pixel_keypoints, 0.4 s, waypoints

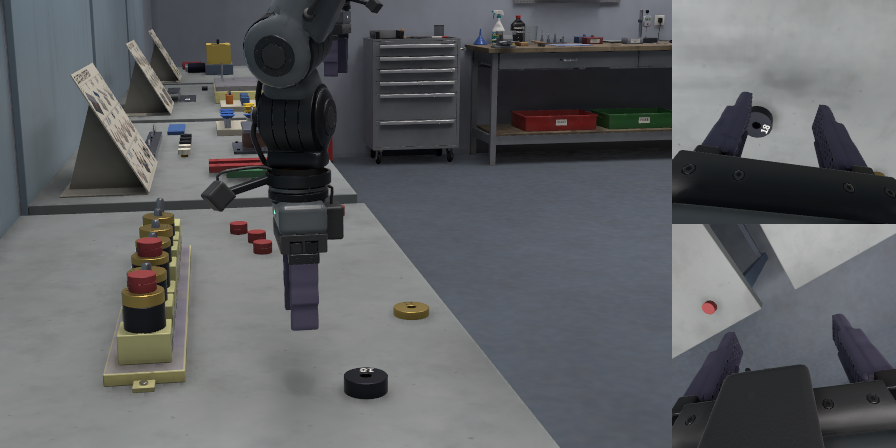R 0 -328 2065, 1 97 22, 20 -22 95, 94. L -38 91 1061, 1 97 22, -14 -22 97, 62. Base. Camera 415, -1 -97 -22

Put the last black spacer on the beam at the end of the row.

R499181500 L528528491 B500500500
